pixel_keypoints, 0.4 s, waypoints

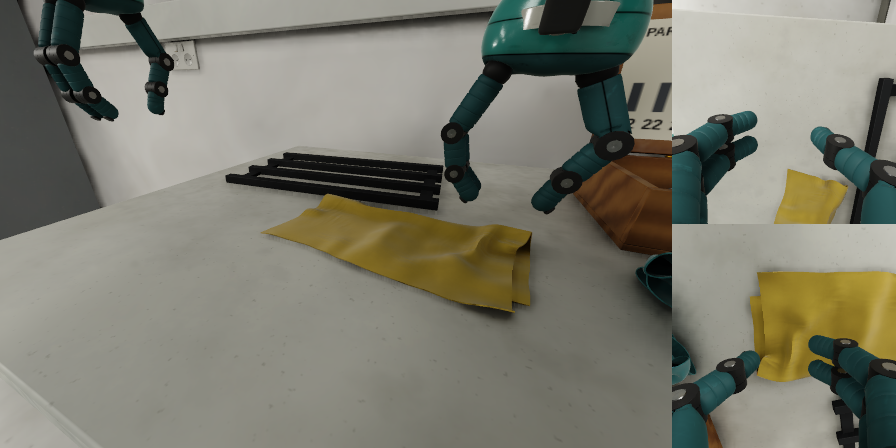R 148 -32 241, -3 89 45, -86 -25 44, 40, tips 0 -29 145, 12 28 146, -12 28 147. L -240 -141 322, 0 89 45, 42 -41 81, 44, tips 0 31 146, 12 -30 147, -12 -30 146. Base. Head 25 26. Camera 160, 0 -90 -44

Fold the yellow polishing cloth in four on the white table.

R701342637696555608622526608t500499500i500500500m500500500 L252128500318316495266320506t500500500i500500500m500500500 E500500
